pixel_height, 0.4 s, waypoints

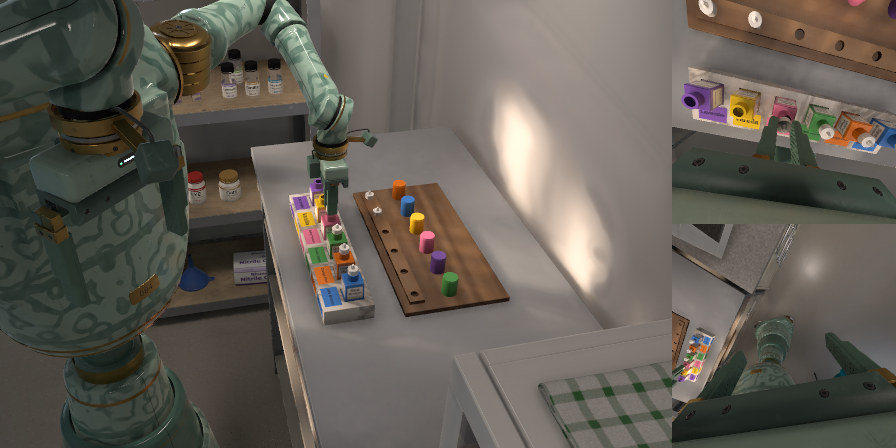R -188 379 476, 0 100 0, -54 0 -84, 110. L -10 771 1128, 0 100 -1, 22 -1 -98, 18. Base. Camera 879, 0 59 81, 100 0 0

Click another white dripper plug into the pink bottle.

R129253500 L330205104500500500482 B500500500
